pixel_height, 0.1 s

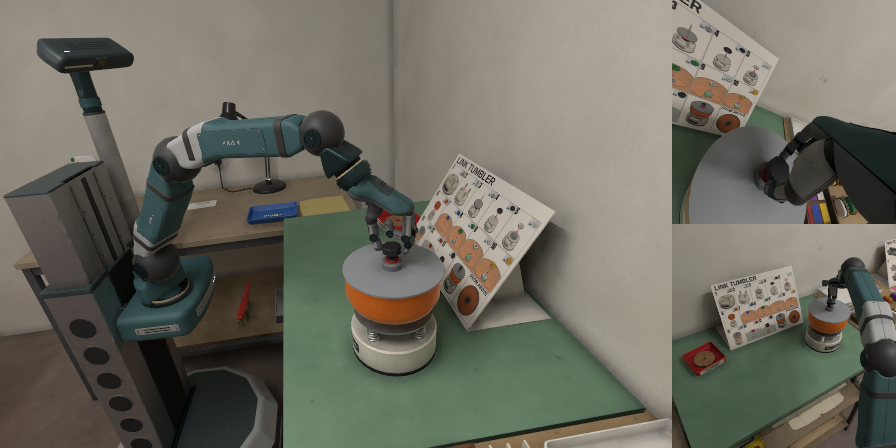R 76 338 583, 0 100 0, 91 0 -41, 21, tips 14 21 125, 15 70 125, 7 44 70. Camera 575, -4 44 90, 100 8 0

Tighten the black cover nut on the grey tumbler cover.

R391245237500500500504t496498500i506503500m500500499
